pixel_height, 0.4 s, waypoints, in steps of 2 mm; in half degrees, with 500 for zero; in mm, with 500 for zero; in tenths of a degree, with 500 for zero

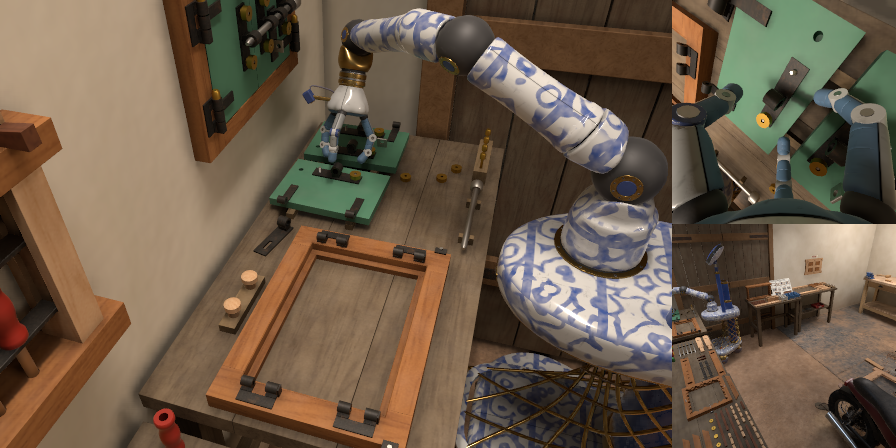R 2 685 1074, -16 88 -44, 31 47 83, 85, tips 0 -59 147, 40 23 147, -40 23 147. Base. Camera 1557, -1 64 77, 100 1 0

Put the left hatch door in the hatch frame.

R341156432500500500501t500499500i500500500m500501500 B500500500
